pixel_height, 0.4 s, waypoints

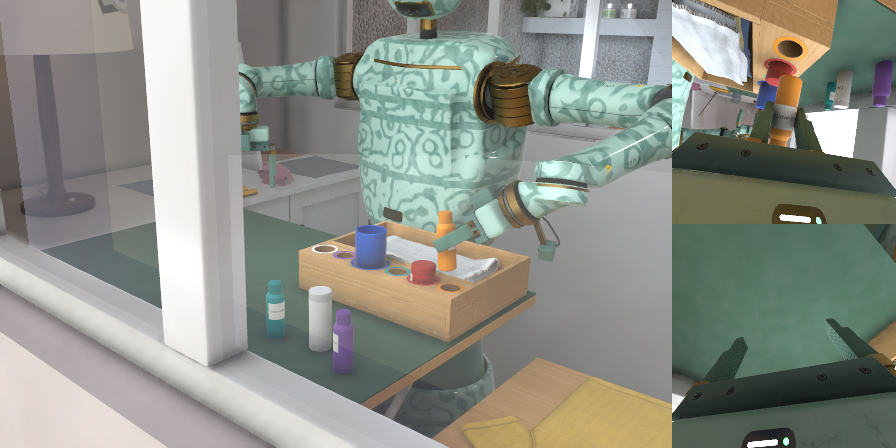R -198 367 1482, 0 100 0, 100 0 9, 110. L 182 356 1058, -68 57 46, -56 1 -83, 29. Base. Camera 517, 0 30 95, 100 -1 0

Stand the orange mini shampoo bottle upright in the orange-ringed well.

R244181150500500500499 L452247149504497506496 B500500500
